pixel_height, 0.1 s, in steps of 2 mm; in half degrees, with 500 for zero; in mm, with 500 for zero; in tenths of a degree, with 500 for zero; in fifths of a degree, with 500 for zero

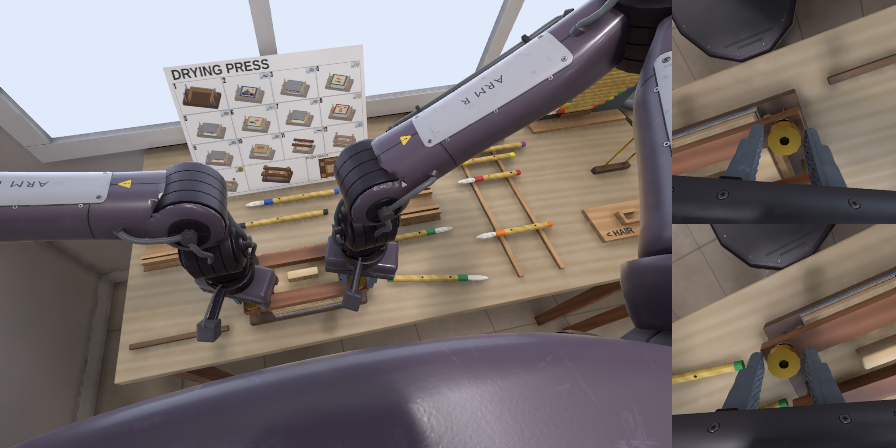R 41 573 222, 0 100 0, -99 0 13, 37. L -151 574 183, 0 100 0, -97 0 23, 37. Base. Head -12 59. Camera 1454, 0 86 51, 100 0 0

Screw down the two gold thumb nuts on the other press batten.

R357279441500490500481 L251299440500490500481 B500500500 E501499
